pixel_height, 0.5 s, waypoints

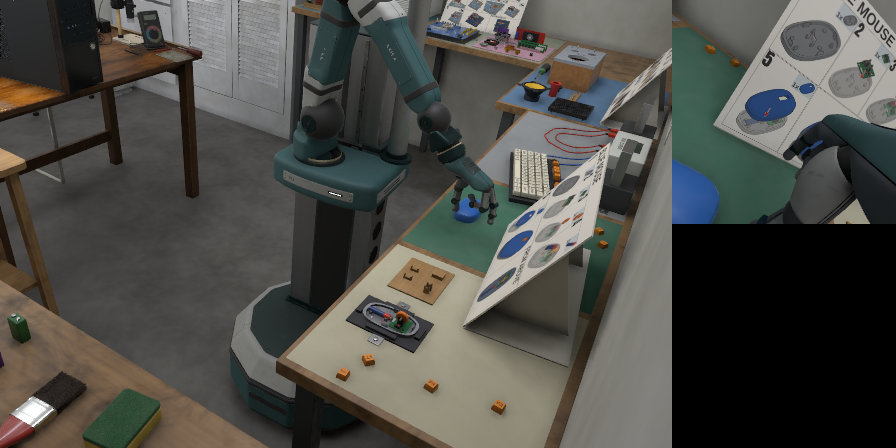R 375 663 1131, 11 99 -2, 73 -9 -68, 51, tips 15 2 124, 15 92 125, 7 43 74. Base. Camera 720, 5 54 84, 100 -8 0

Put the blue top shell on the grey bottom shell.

R473193053488452516499t500500500i500500500m499500500 B500500500
